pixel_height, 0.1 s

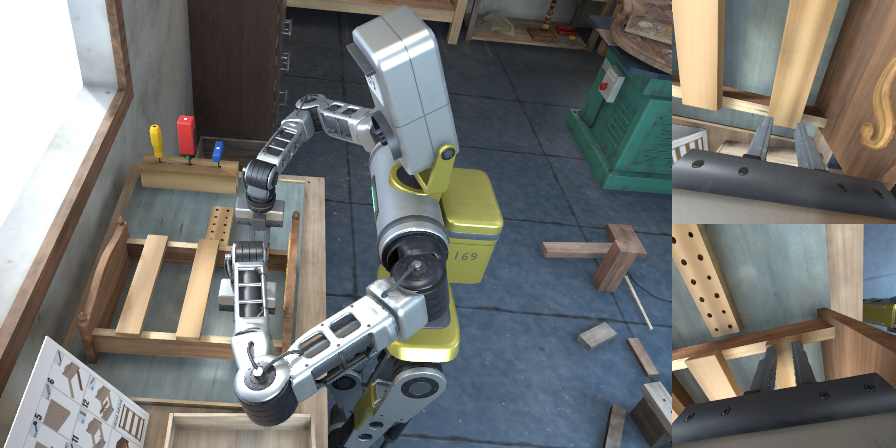R -77 1035 1064, 0 100 0, 100 0 1, 22. L -75 1016 786, 0 100 0, 100 0 0, 31. Base. Camera 1166, 7 67 74, 99 -11 0

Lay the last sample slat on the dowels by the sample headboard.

R258241130500500500500 L246326150500500500487
